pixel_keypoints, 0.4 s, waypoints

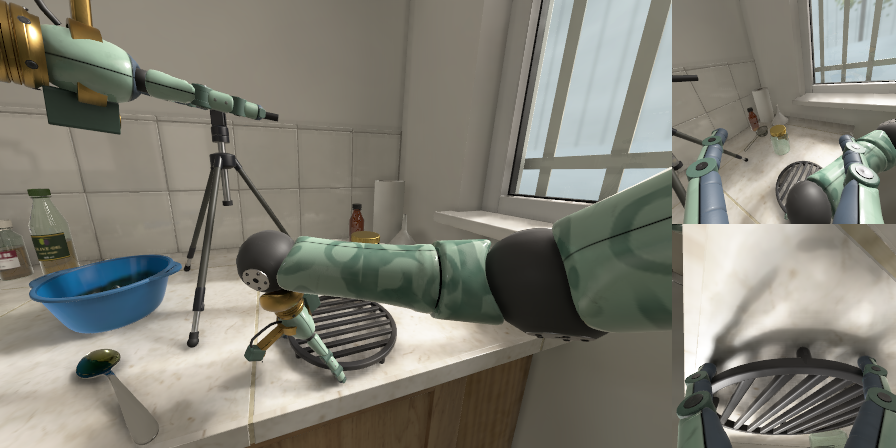R -36 189 324, 21 87 45, -76 -15 64, 83, tips 0 -57 92, 0 59 91. L -100 -104 198, 63 -10 77, 74 36 -56, 83, tips 0 50 96, 0 -49 97. Camera 1162, 0 -97 -23

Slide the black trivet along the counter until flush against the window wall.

R508587601548690618504651570t500514506i500477508 L134209493417330496362317497
